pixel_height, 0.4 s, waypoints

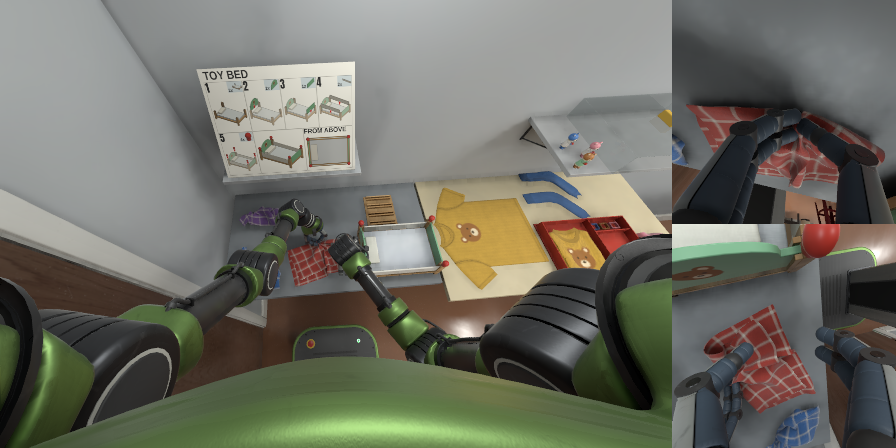R 31 892 313, 2 99 -11, -2 -11 -99, 68, tips 0 -43 145, 12 43 147, -12 42 147. L -99 979 431, -3 98 -20, 96 8 28, 0, tips 0 22 143, 12 9 142, -12 9 142. Base. Camera 1004, 0 88 47, 100 0 0

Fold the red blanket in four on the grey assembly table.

R343259112500495499500t500501500i500500500m500500500 L313241025501500501500t500489496i500507497m500507495 B500500500
